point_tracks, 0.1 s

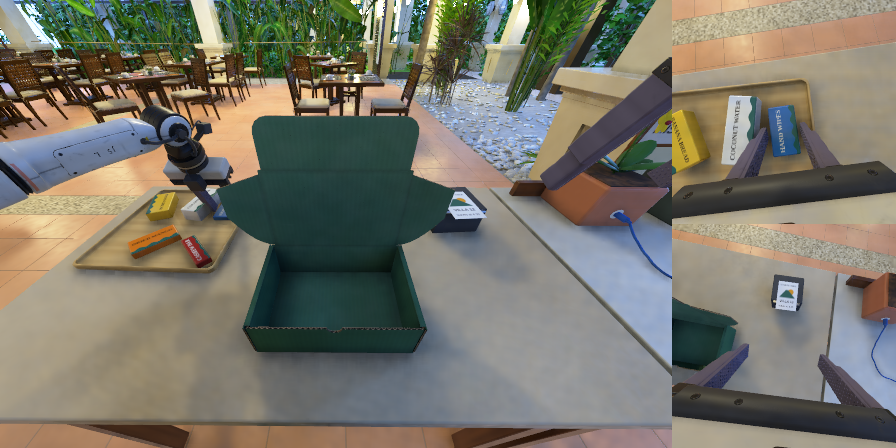R 328 -58 265, -1 49 87, 100 -3 3, 128. L -315 -51 639, 0 50 86, 100 0 1, 59. Base. Head 8 40. Camera 400, 0 -77 -64
0: (796.2, 60.7, 0.160)
1: (551.5, 175.5, 0.263)
2: (672.1, 173.0, 0.267)
10: (203.5, 176.6, 0.536)
11: (238.6, 205.2, 0.640)
12: (210.8, 205.3, 0.639)
base: (0.000, 0.000, 0.000)
head: (0.140, 0.697)

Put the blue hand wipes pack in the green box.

0: (796.4, 60.7, 0.160)
1: (551.5, 175.5, 0.263)
2: (672.2, 173.0, 0.267)
10: (204.3, 177.8, 0.538)
11: (239.1, 206.1, 0.642)
12: (211.5, 206.1, 0.642)
